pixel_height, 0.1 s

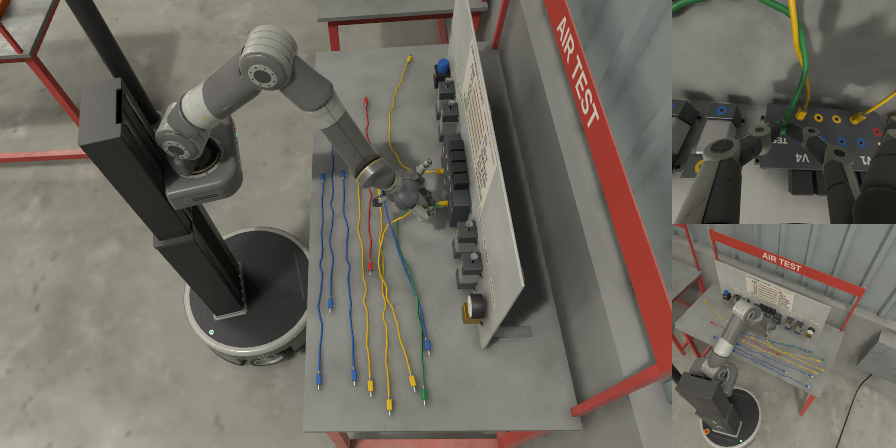R 171 1255 767, 62 78 6, -8 -1 100, 6, tips 0 -17 176, 30 127 155, 0 13 178, -30 128 154. Base. Camera 1368, -7 87 49, 100 8 0

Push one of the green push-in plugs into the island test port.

R432208094499503500494t500531484i500500500m500455470r500501500 B500500500
